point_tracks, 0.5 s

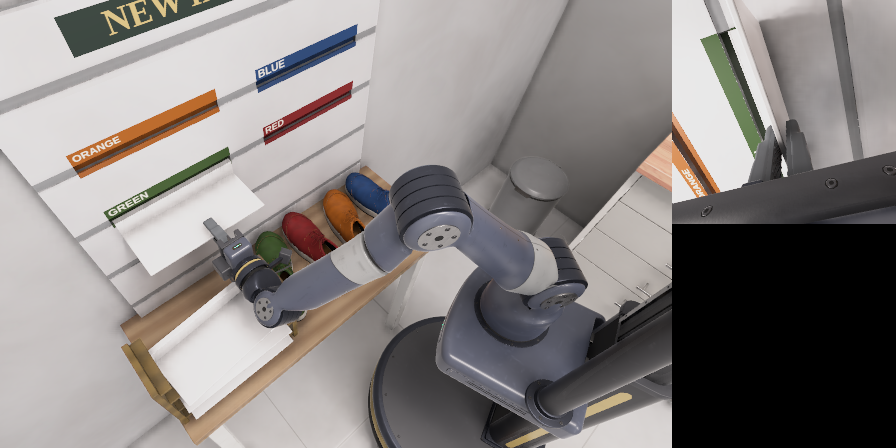R -250 6 852, -66 -63 42, -4 58 81, 8. Base. Camera 1006, 4 -58 -81
0: (244.7, 266.1, 0.802)
1: (209.1, 222.0, 0.841)
2: (212.0, 230.2, 0.864)
base: (0.000, 0.000, 0.000)

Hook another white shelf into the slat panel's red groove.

0: (245.4, 266.6, 0.802)
1: (209.1, 220.6, 0.835)
2: (213.3, 232.6, 0.869)
base: (0.000, 0.000, 0.001)
